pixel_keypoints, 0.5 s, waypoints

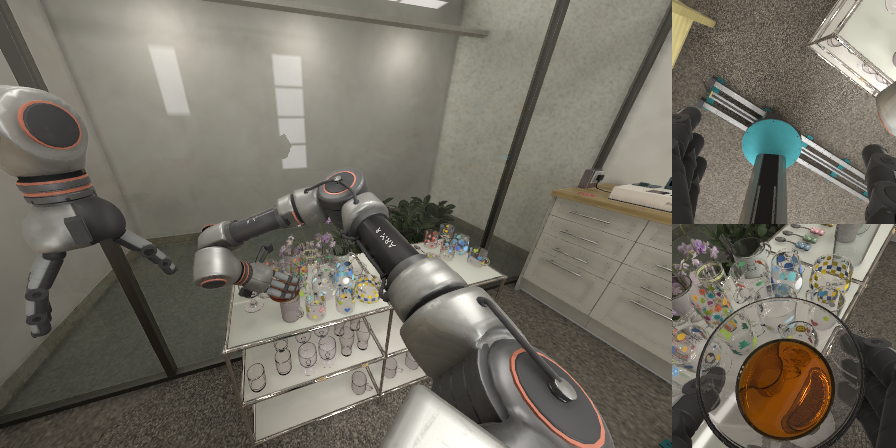R -167 175 694, 45 33 83, 81 25 -54, 95, tips 0 -58 145, 23 53 146, 0 54 146, -23 53 147. L -350 100 352, 0 91 42, 66 -32 68, 126, tips 0 76 145, 23 -74 147, 0 -74 147, -23 -74 147. Base. Camera 1357, 0 -91 -42

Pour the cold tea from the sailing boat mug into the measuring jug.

R455545588471549563490569566t500537497i500479499m500478499r500479499 L240489500332563500206635500 B500500500
